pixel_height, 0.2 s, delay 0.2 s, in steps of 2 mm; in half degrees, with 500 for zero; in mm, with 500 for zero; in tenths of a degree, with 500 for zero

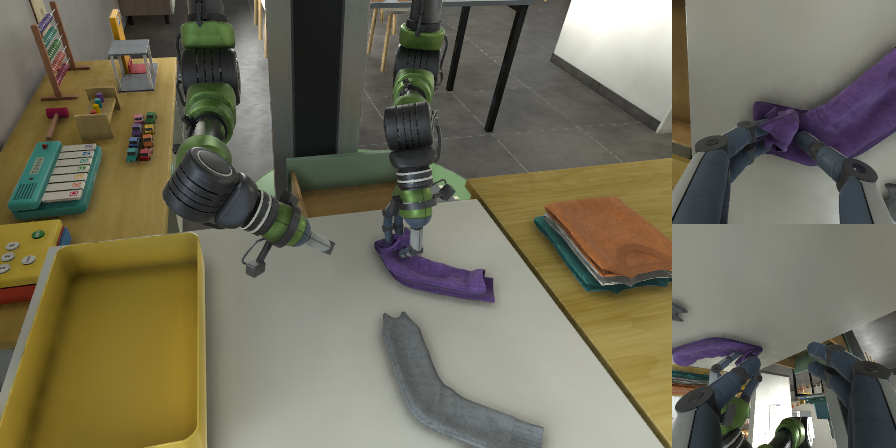R -28 529 589, 31 77 56, -88 0 48, 51, tips 0 -34 146, 12 33 147, -12 33 147. L 148 603 672, -6 99 16, 35 17 -92, 24, tips 0 22 146, 12 -20 147, -12 -20 147. Base. Camera 1416, 3 64 77, 100 -4 0

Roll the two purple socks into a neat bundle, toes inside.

R305239444500500500499t500500500i500499500m500500500 L398228419480500492512t500507500i500492500m500493500 B500500500
